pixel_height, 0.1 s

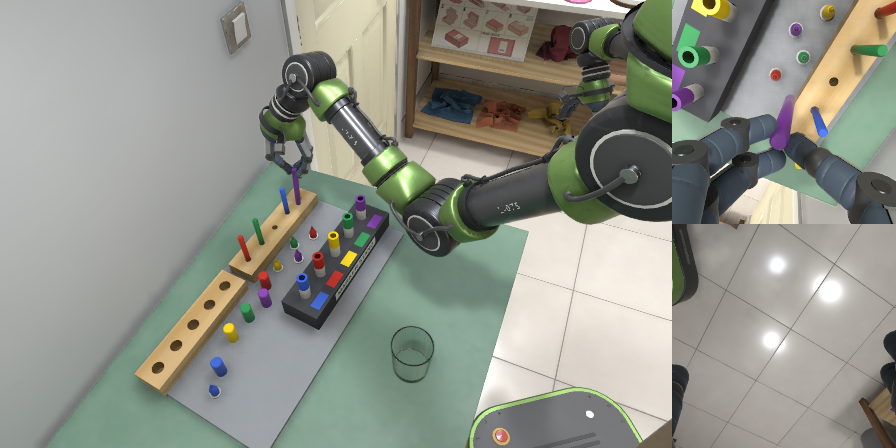R 565 854 1002, 0 100 0, -21 0 98, 126, tips 0 -75 146, 12 74 147, -12 74 147. L -146 712 768, 4 100 -2, -99 4 11, 1, tips 0 9 145, 12 -13 148, -12 -5 145. Base. Camera 935, -6 76 65, 100 8 0

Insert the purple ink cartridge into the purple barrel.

R578129082 L323158241498500498499t500495498i500507498m500500501 B500500500
